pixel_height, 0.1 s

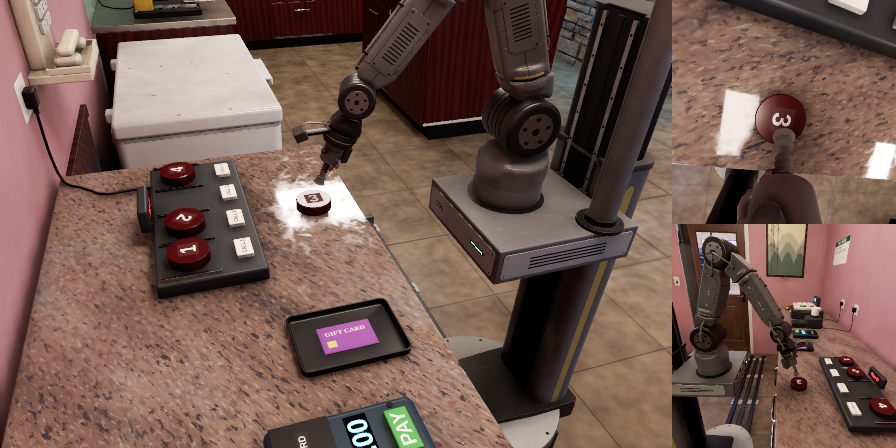R -30 560 977, -37 93 -2, -65 -24 72, 40. Base. Camera 618, 1 56 83, 100 -1 0

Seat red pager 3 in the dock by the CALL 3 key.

R315189041501500483500 B500500500
